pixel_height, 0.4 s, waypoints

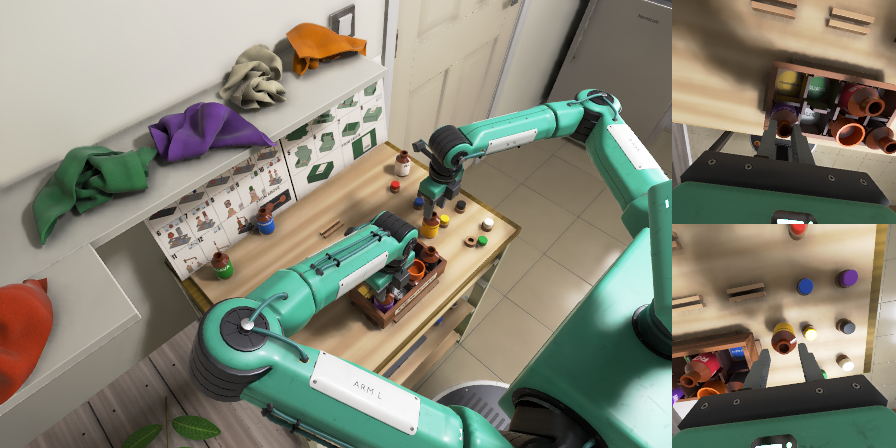R 227 836 702, 0 100 1, 73 0 68, 41. L 86 840 468, 1 100 0, 73 0 68, 21. Base. Camera 953, -2 79 62, 100 3 0

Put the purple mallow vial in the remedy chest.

R432213095500500499500 L385290112500500500491 B500500500
